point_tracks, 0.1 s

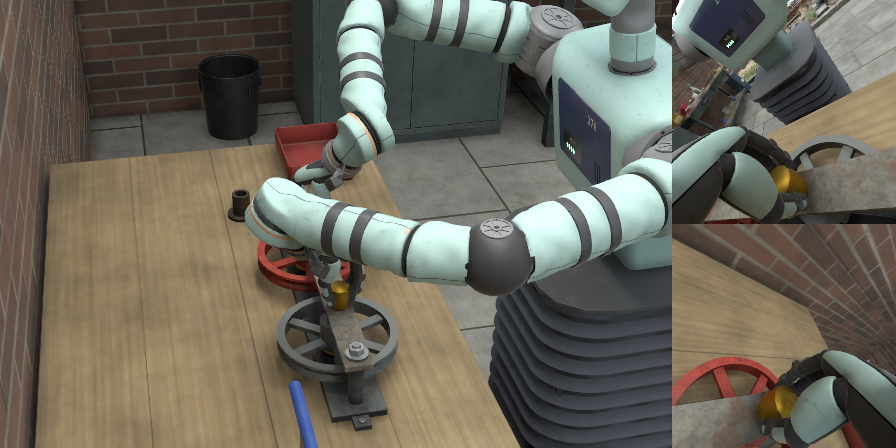R -41 -13 1621, -1 85 53, -79 -33 52, 24, tips 11 21 104, 20 58 105, 4 57 105. L 7 103 1436, 0 85 53, -73 36 -57, 23, tips 12 -22 104, 20 -55 105, 3 -59 106. Base. Camera 970, 0 -85 -53
0: (309.2, 149.4, 1.558)
1: (319.9, 219.4, 1.610)
2: (299.2, 210.6, 1.632)
3: (0.011, 0.021, 0.104)
4: (0.020, 0.058, 0.105)
5: (0.004, 0.057, 0.105)
10: (339.9, 224.4, 1.372)
11: (328.8, 300.8, 1.423)
12: (350.4, 288.9, 1.448)
13: (0.012, -0.022, 0.104)
14: (0.020, -0.055, 0.105)
15: (0.003, -0.059, 0.106)
base: (0.000, 0.000, 0.000)

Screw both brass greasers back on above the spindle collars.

0: (308.8, 149.5, 1.556)
1: (316.3, 217.7, 1.613)
2: (302.5, 211.8, 1.628)
3: (0.017, 0.049, 0.093)
4: (0.017, 0.038, 0.098)
5: (0.003, 0.046, 0.101)
10: (338.7, 223.6, 1.374)
11: (331.2, 298.0, 1.429)
12: (345.7, 290.0, 1.446)
13: (0.015, -0.034, 0.102)
14: (0.017, -0.047, 0.103)
15: (0.004, -0.052, 0.104)
